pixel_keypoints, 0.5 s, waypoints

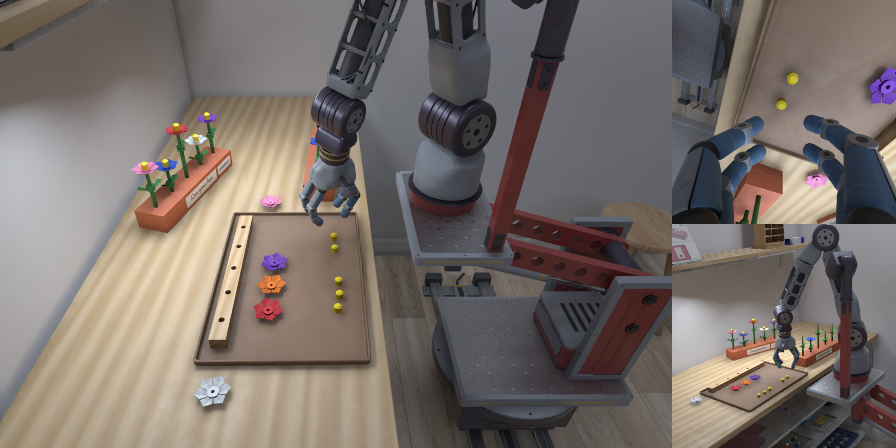R -16 -29 1006, -8 69 72, -89 28 -37, 44, tips 18 -30 147, 18 30 147, -18 30 147, -18 -30 147. Base. Camera 658, 1 -80 -60

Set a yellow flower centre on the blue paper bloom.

R497424480503482480482492484t500506500i500494500m500494500r500507500 B500500500
